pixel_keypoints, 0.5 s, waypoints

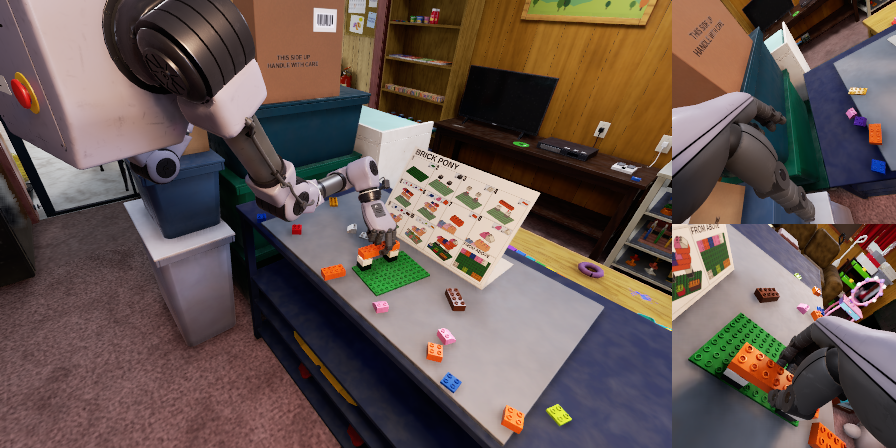R 130 65 961, -6 85 53, 50 48 -72, 25, tips 15 25 124, 22 65 125, 5 65 125, -12 43 56, -28 40 51. L -347 -343 1047, -5 84 54, -56 42 -72, 96, tips 15 12 123, 26 -105 124, 5 -106 125, -16 -106 122, -40 -102 103. Base. Camera 642, 5 -84 -53

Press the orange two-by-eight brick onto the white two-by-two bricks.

R549479500540529494546537505t504535486i498480493m500482492r500500500l500500500 L386277500 B500500500
